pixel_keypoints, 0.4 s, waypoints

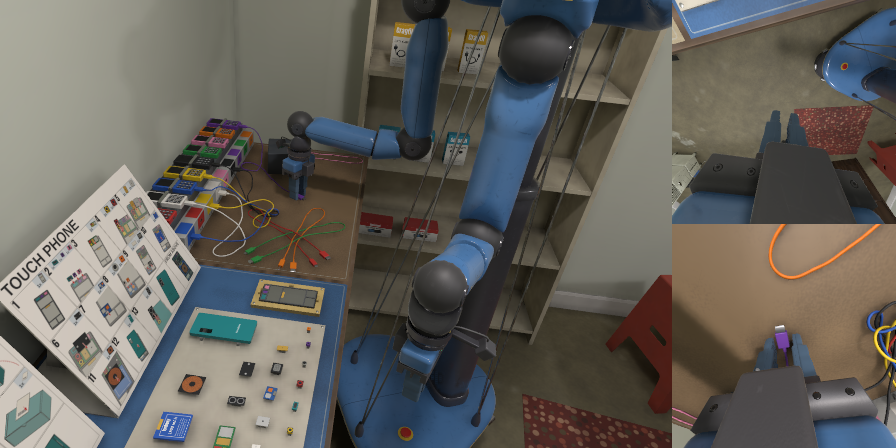R -117 -94 1528, -8 83 55, -60 40 -69, 25. L 131 274 836, -8 83 56, 49 -45 75, 13. Base. Camera 792, 8 -83 -55

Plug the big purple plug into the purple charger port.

R462401500464452495459456506 L589667500 B500500500
